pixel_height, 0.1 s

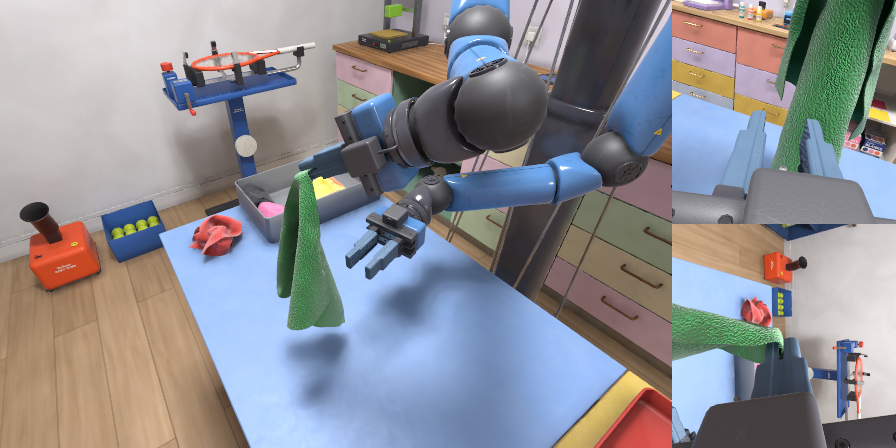R -35 227 408, -78 47 41, -37 -88 29, 2. L 29 422 434, -65 8 -75, -75 1 66, 30. Base. Camera 607, -2 62 79, 100 3 0

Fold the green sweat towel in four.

R313166381500501500498 L361263185499499501500 B500500500
